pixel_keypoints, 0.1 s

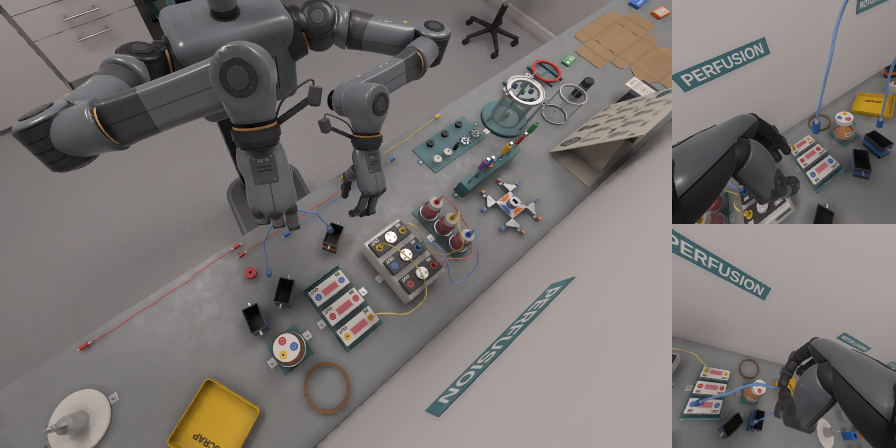R -86 -16 535, -5 40 91, 21 90 -38, 0, tips 18 37 108, 24 50 109, 6 44 65, -13 42 58. L 35 -51 741, -32 50 80, -46 -82 33, 32, tips 17 -23 124, 26 -71 125, 6 -71 124, -13 -40 66. Base. Camera 1780, 6 -40 -92

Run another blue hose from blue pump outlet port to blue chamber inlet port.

R444431519451479515452494515t500504498i499495497m500500500r500500500 L535417500508451501520481498t500500501i500500500m500500500r500500500 B500500500
